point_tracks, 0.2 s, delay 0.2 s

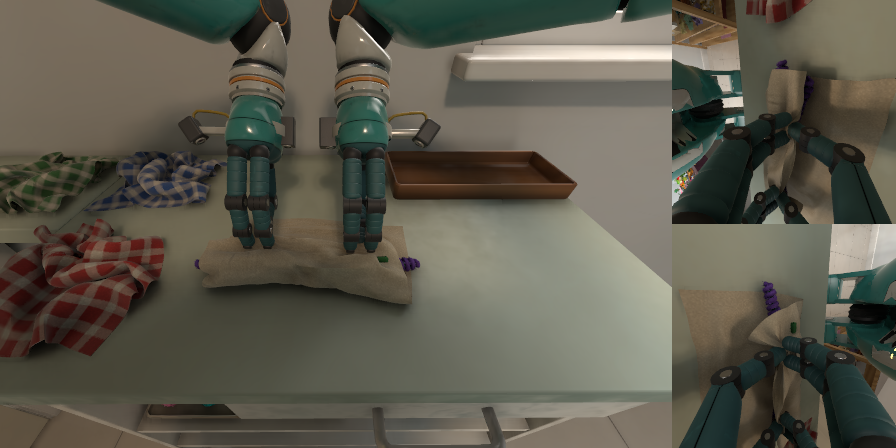R 28 16 288, 0 100 8, -1 8 -100, 0, tips 0 -6 144, 12 6 145, -12 6 146. L -90 13 291, -2 100 6, 1 -6 100, 0, tips 0 13 144, 12 0 146, -12 0 146. Base. Head 0 42. Camera 1049, 0 -74 -67
0: (360.3, 129.6, 0.278)
1: (358.4, 236.2, 0.298)
2: (360.0, 238.6, 0.278)
3: (0.000, -0.006, 0.144)
4: (0.012, 0.006, 0.145)
5: (-0.012, 0.006, 0.146)
10: (256.8, 128.2, 0.284)
11: (259.6, 233.4, 0.301)
12: (254.1, 235.2, 0.281)
13: (0.000, 0.013, 0.144)
14: (0.012, 0.000, 0.146)
15: (-0.012, 0.000, 0.146)
base: (0.000, 0.000, 0.000)
head: (-0.002, 0.733)

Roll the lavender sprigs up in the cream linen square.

0: (364.7, 117.0, 0.245)
1: (359.8, 233.6, 0.281)
2: (361.5, 238.7, 0.261)
3: (0.000, -0.002, 0.142)
4: (0.012, 0.002, 0.144)
5: (-0.012, 0.002, 0.144)
10: (244.7, 114.5, 0.252)
11: (255.1, 228.9, 0.287)
12: (249.0, 233.4, 0.267)
13: (0.000, 0.008, 0.142)
14: (0.012, 0.005, 0.144)
15: (-0.012, 0.005, 0.144)
